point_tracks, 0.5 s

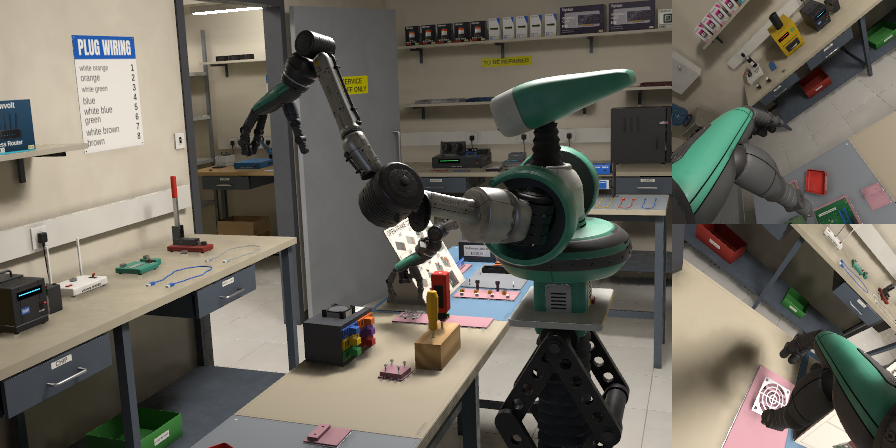R 216 215 2544, 6 98 18, -91 -3 42, 72, tips 15 3 124, 24 90 125, 6 90 125, -10 40 66, -22 39 59. L -118 -152 1666, 6 98 18, 92 2 -40, 96, tips 15 12 123, 21 -106 124, 4 -106 125, -13 -107 122, -28 -104 102. Base. Camera 763, -6 -98 -18
0: (403.8, 254.8, 2.522)
1: (419.6, 293.9, 2.524)
2: (391.3, 292.0, 2.563)
3: (0.015, 0.003, 0.124)
4: (0.024, 0.090, 0.125)
5: (0.006, 0.090, 0.125)
6: (-0.010, 0.040, 0.066)
7: (-0.022, 0.039, 0.059)
10: (272.1, 87.2, 1.644)
11: (302.3, 147.1, 1.642)
12: (251.1, 148.1, 1.689)
13: (0.015, 0.012, 0.123)
14: (0.021, -0.106, 0.124)
15: (0.004, -0.106, 0.125)
16: (-0.013, -0.107, 0.122)
17: (-0.028, -0.104, 0.102)
base: (0.000, 0.000, 0.000)

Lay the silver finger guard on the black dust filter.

0: (407.1, 262.5, 2.543)
1: (422.8, 301.2, 2.546)
2: (394.7, 299.3, 2.584)
3: (0.015, 0.004, 0.124)
4: (0.024, 0.091, 0.125)
5: (0.006, 0.091, 0.125)
7: (-0.021, 0.039, 0.059)
10: (272.0, 87.2, 1.644)
11: (302.3, 147.1, 1.642)
12: (251.0, 148.1, 1.689)
